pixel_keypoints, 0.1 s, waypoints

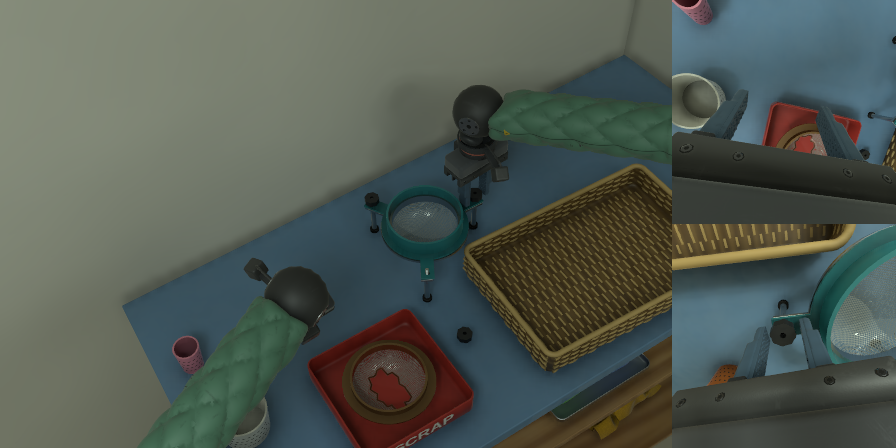R 260 -58 1562, 9 64 77, -82 49 -30, 36. L -66 160 1331, -6 28 96, 84 -50 20, 80. Camera 1288, -9 -63 -77

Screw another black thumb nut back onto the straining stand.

R639386501648442501625463501 L459627500
